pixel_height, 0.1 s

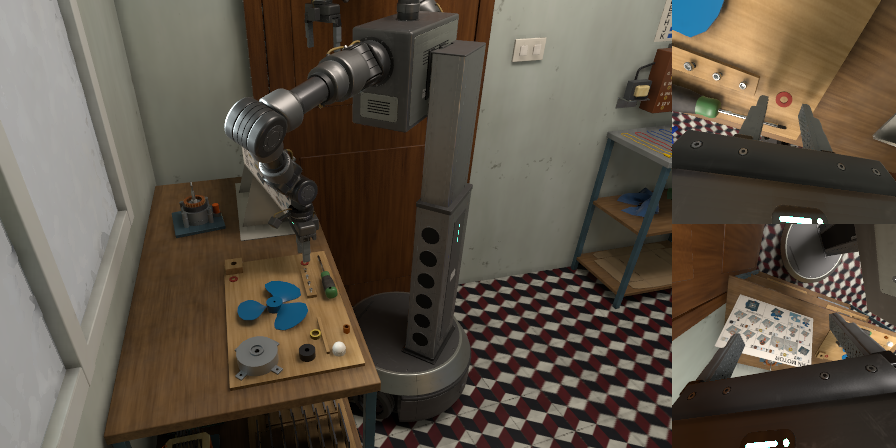R -44 308 1590, 1 100 0, 70 -1 -71, 110. L -106 796 1156, 0 100 0, -36 0 93, 40. Base. Camera 842, -1 52 86, 100 2 0

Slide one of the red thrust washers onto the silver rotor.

R322045534 L303252045500500500500 B500500500
